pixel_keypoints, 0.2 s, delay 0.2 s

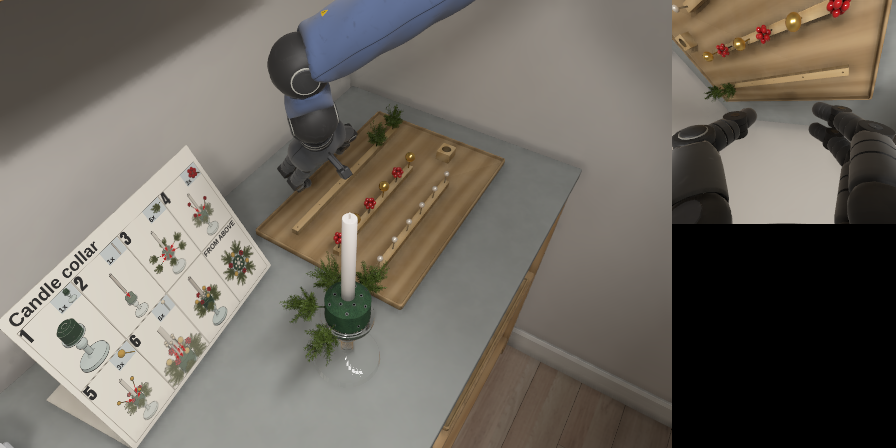R -32 -123 1111, 1 14 99, -79 60 -8, 72, tips 0 -48 177, 15 46 178, -15 46 178. Base. Camera 898, 0 -68 -73

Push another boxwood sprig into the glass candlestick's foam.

R503377560527378549483396561t500500500i500501500m500500500
